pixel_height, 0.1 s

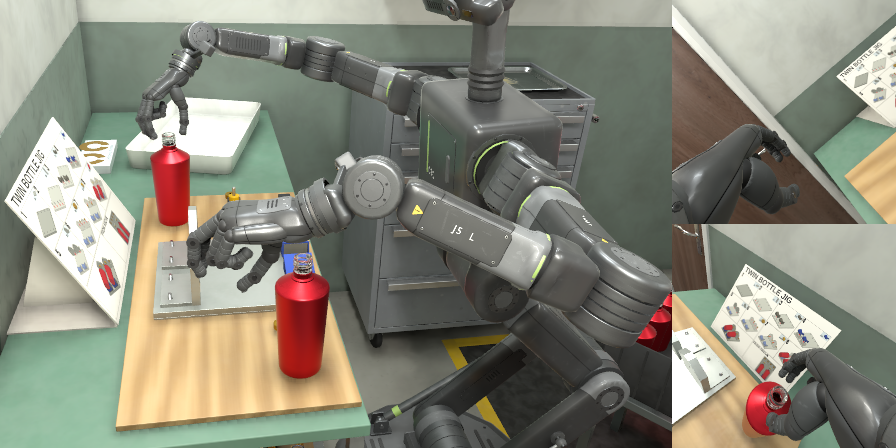R -351 528 1426, 13 97 -22, -86 0 -52, 52, tips 15 13 124, 24 80 125, 6 80 126, -10 40 66, -21 39 59. L -119 449 717, -43 91 -1, 90 43 2, 40, tips 15 -19 124, 24 -75 126, 7 -74 125, -10 -40 66, -21 -39 59. Base. Camera 762, 2 46 89, 100 -5 0

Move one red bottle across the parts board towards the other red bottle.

R167136220499500500501t500500500i500500500r500500500l500500500 L223272313t500500500i500500499m500500500r500500499l501500500 B500500500
